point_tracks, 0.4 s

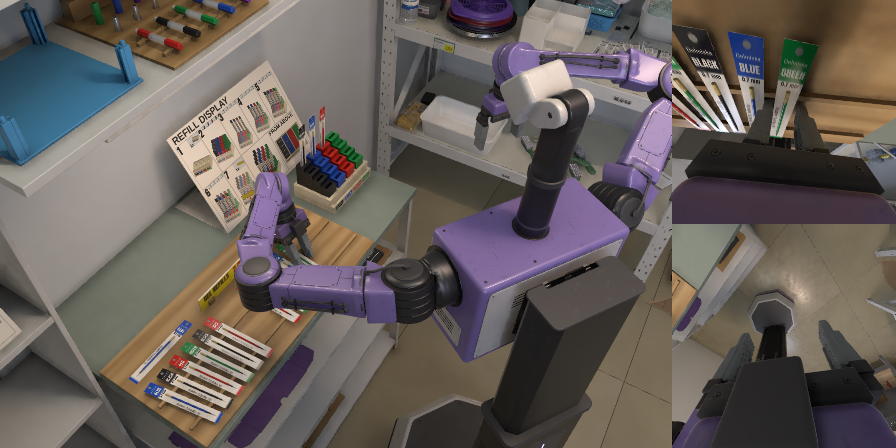R 387 -208 1508, 1 68 73, 90 -32 29, 94. L -85 84 1614, 34 81 48, 64 -57 52, 32. Base. Camera 1265, -1 -68 -73
0: (506.0, 94.4, 1.420)
1: (476.7, 142.9, 1.491)
2: (516.2, 129.3, 1.524)
10: (284.3, 217.7, 1.556)
11: (308.5, 249.9, 1.627)
12: (295.0, 262.1, 1.600)
base: (0.000, 0.000, 0.000)

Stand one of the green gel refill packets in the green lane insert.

0: (506.1, 94.4, 1.420)
1: (476.8, 142.9, 1.492)
2: (516.3, 129.3, 1.524)
10: (284.0, 218.0, 1.557)
11: (306.4, 252.0, 1.623)
12: (297.3, 260.2, 1.605)
